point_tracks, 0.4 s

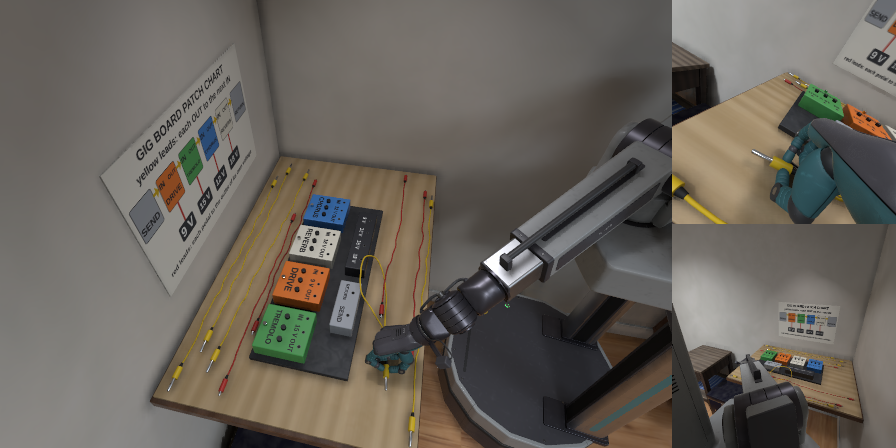R 114 338 888, -6 84 54, -98 -14 11, 0, tips 17 36 104, 20 58 104, 7 32 71, -8 28 65, -17 31 57. Base. Camera 902, -1 -69 -72
0: (392.2, 334.4, 0.823)
1: (389.1, 370.7, 0.887)
2: (380.4, 369.1, 0.889)
3: (0.017, 0.036, 0.104)
4: (0.020, 0.058, 0.104)
5: (0.007, 0.032, 0.071)
6: (-0.008, 0.028, 0.065)
7: (-0.017, 0.031, 0.057)
base: (0.000, 0.000, 0.000)

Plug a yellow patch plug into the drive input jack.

0: (393.7, 315.8, 0.764)
1: (383.2, 351.1, 0.838)
2: (374.0, 349.5, 0.837)
3: (0.019, 0.048, 0.096)
4: (0.021, 0.047, 0.097)
5: (0.007, 0.033, 0.069)
6: (-0.008, 0.029, 0.062)
7: (-0.016, 0.031, 0.057)
